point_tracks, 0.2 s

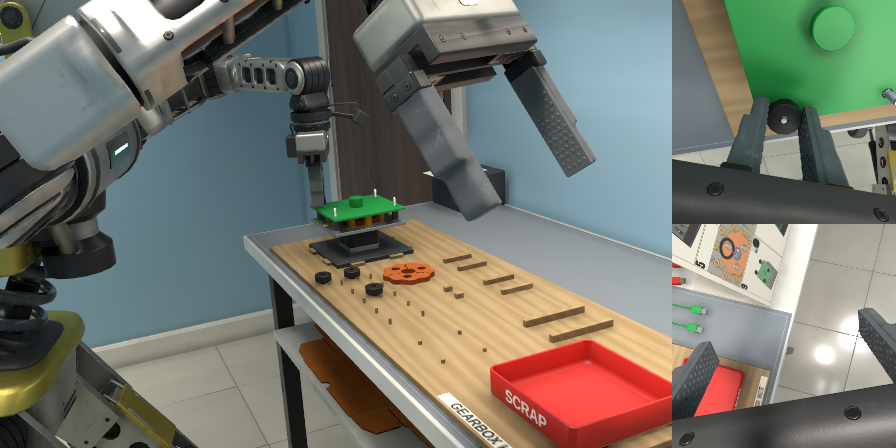R 115 -31 410, 47 87 -15, -68 25 -69, 110. L -31 -44 1188, 8 96 27, -5 28 -96, 25. Base. Camera 378, -8 -96 -27
0: (428.8, 6.5, 0.428)
1: (575.0, 151.7, 0.455)
2: (468.2, 195.3, 0.365)
10: (311.1, 128.6, 1.155)
11: (316.5, 200.6, 1.166)
12: (318.3, 194.4, 1.209)
base: (0.000, 0.000, 0.000)

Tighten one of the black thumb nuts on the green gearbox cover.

0: (428.8, 5.6, 0.428)
1: (574.7, 151.0, 0.455)
2: (468.3, 194.4, 0.365)
10: (311.0, 128.6, 1.155)
11: (312.0, 199.9, 1.174)
12: (322.8, 195.1, 1.202)
